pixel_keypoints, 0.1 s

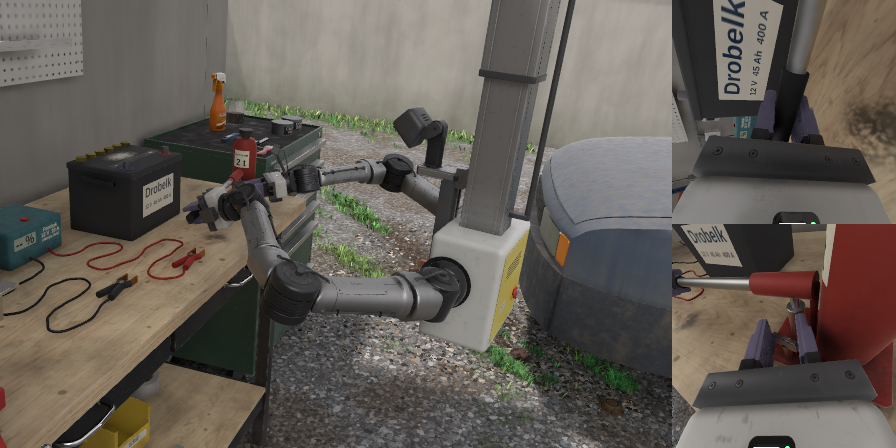R -253 -100 1877, -96 17 -23, -28 -35 89, 29. L -357 -28 1616, -88 12 45, 29 90 32, 22. Base. Camera 1514, 10 -94 -33

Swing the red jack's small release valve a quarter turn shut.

R454440491412449507412446494 L396472500359491499355473501 B500500500
